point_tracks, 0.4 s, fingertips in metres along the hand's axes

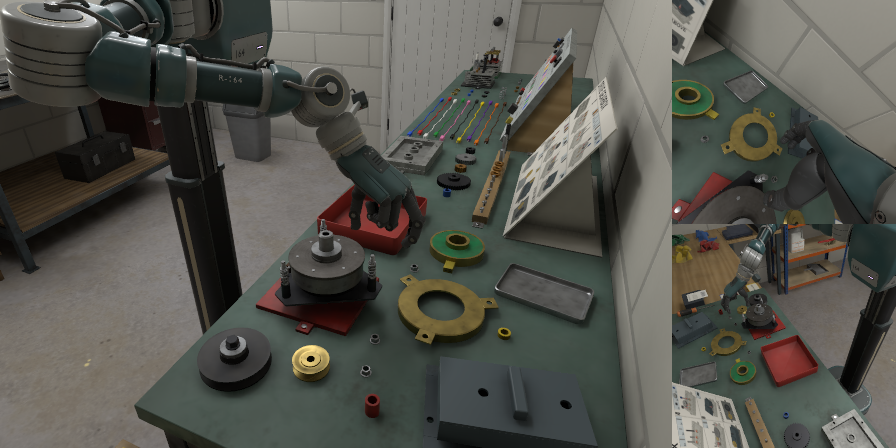R 72 8 710, -2 85 53, 89 25 -38, 73, tips 15 3 125, 24 91 125, 6 91 125, -10 41 66, -22 39 60. Base. Camera 534, -2 -86 -51
0: (387.1, 157.6, 0.646)
1: (354.1, 220.9, 0.727)
2: (409.0, 236.3, 0.692)
3 thumb: (0.015, 0.003, 0.125)
4 index: (0.024, 0.091, 0.125)
5 middle: (0.006, 0.091, 0.125)
6 ring: (-0.010, 0.041, 0.066)
7 little: (-0.022, 0.039, 0.060)
base: (0.000, 0.000, 0.000)

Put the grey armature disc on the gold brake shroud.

0: (327.8, 150.6, 0.681)
1: (303.2, 216.4, 0.753)
2: (357.8, 222.3, 0.732)
6 ring: (-0.010, 0.041, 0.065)
7 little: (-0.021, 0.039, 0.059)
